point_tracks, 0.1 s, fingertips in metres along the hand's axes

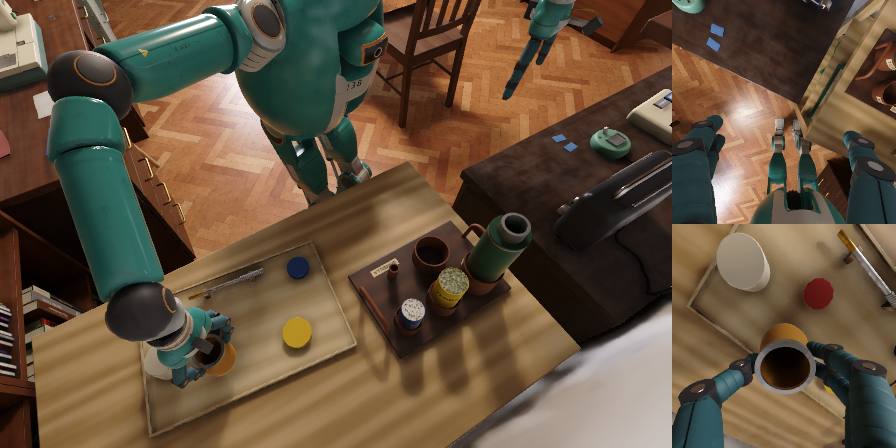R -226 230 614, 4 54 84, 39 -79 48, 47, tips 0 -33 145, 12 31 146, -12 33 146. L 389 -313 715, 3 54 84, -61 68 -41, 126, tips 0 75 145, 12 -74 147, -12 -74 147. Base. Camera 742, -3 -53 -84
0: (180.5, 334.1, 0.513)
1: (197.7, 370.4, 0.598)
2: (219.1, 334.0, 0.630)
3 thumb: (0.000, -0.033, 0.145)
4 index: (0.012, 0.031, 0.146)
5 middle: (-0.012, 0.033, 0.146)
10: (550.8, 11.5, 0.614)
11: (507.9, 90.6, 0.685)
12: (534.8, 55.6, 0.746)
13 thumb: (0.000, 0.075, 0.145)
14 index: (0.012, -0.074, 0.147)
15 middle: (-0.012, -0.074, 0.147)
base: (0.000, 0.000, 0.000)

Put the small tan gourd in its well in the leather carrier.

0: (202.9, 320.1, 0.513)
1: (219.3, 354.2, 0.602)
2: (235.2, 326.4, 0.627)
3 thumb: (0.000, -0.020, 0.142)
4 index: (0.012, 0.023, 0.144)
5 middle: (-0.012, 0.022, 0.145)
10: (550.8, 11.5, 0.614)
11: (507.9, 90.6, 0.686)
12: (534.9, 55.6, 0.746)
